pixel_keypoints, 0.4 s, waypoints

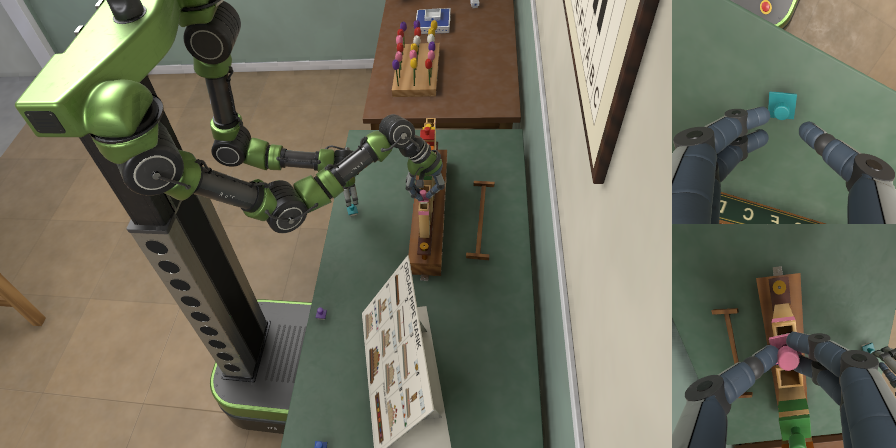R 246 -84 1587, 11 64 76, -98 -6 19, 7, tips 0 -13 145, 12 11 146, -12 13 146. L 48 -90 1919, 14 64 76, -19 -73 65, 26, tips 0 22 146, 12 -21 146, -12 -21 147. Base. Camera 1481, -14 -64 -76

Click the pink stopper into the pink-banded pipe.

R590415508591461509584459507t500507497i500494498m500493498 L508421500512450502514467498t500500500i500499500m500500500 B500500500
